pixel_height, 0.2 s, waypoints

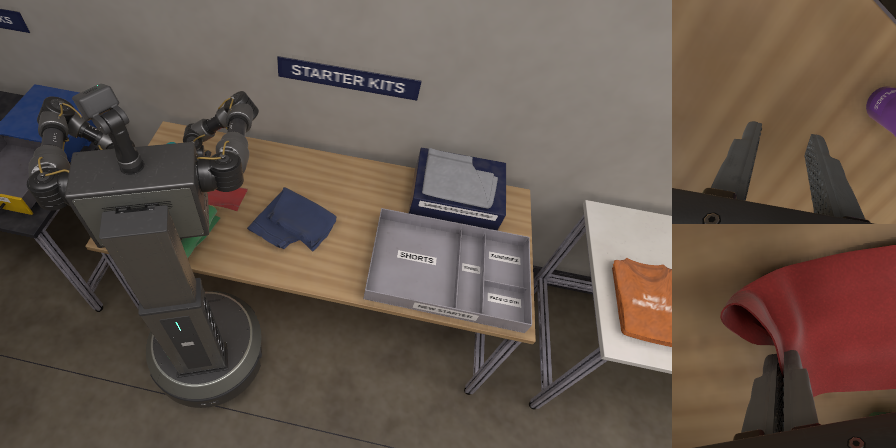R -525 1636 1358, -12 99 2, 97 12 -20, 3. L -746 1594 1263, -4 98 18, -18 -18 97, 36. Base. Camera 1681, 4 81 58, 100 -5 0

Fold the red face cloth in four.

R197184047500500502497 L137194086 B500500500
